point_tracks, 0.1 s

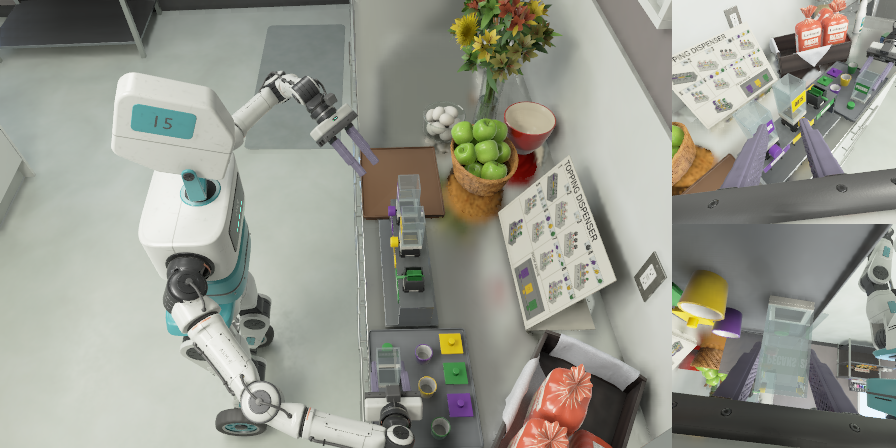R 133 366 1343, 1 -37 93, -100 3 2, 59. L 85 -158 1428, 64 76 11, -65 62 -44, 45. Base. Camera 2283, -4 -61 -79
0: (391.3, 398.7, 1.232)
1: (402.5, 366.2, 1.342)
2: (371.7, 367.0, 1.344)
10: (338.1, 130.3, 1.414)
11: (359.0, 171.5, 1.414)
12: (373.8, 158.0, 1.442)
base: (0.000, 0.000, 0.000)

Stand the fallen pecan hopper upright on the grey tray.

0: (391.2, 398.8, 1.231)
1: (407.6, 366.0, 1.341)
2: (366.5, 367.1, 1.344)
10: (338.0, 130.3, 1.414)
11: (358.9, 171.5, 1.414)
12: (373.8, 158.0, 1.442)
